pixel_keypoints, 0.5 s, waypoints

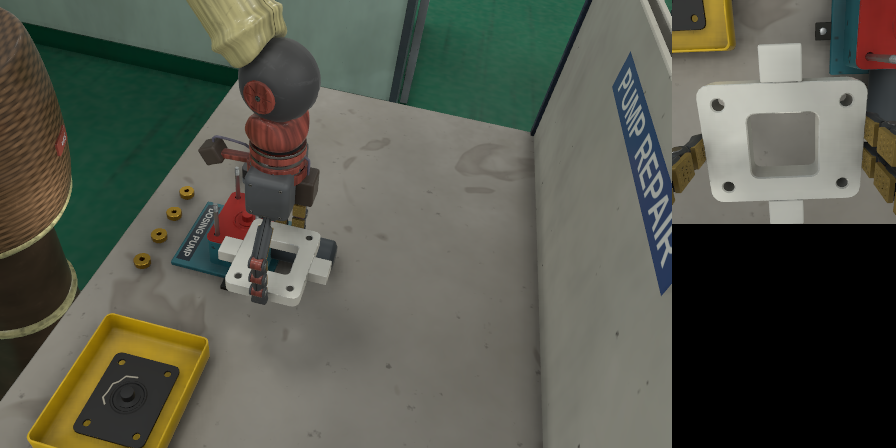R -82 50 749, -9 70 71, 22 -68 70, 123. Camera 737, 10 -70 -71

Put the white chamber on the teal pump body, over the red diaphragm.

R410336665396472663424396634
